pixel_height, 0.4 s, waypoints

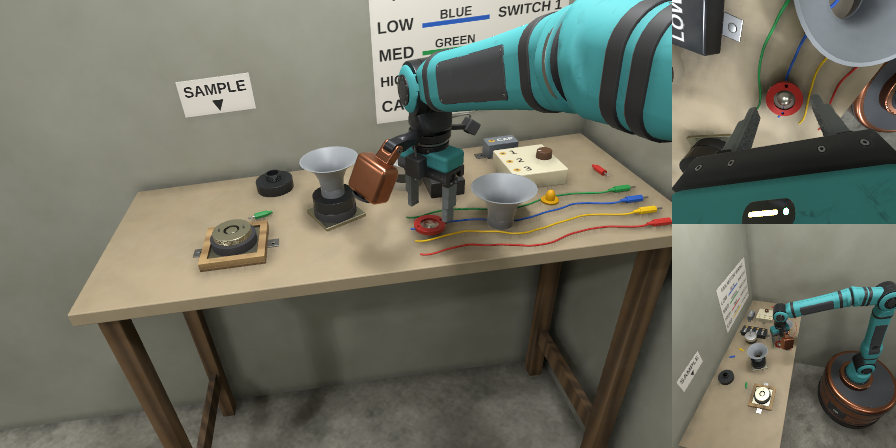R 121 466 743, 0 100 0, 62 0 -78, 72. Camera 514, -6 55 84, 99 11 0

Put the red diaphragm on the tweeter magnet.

R429219019500499500500
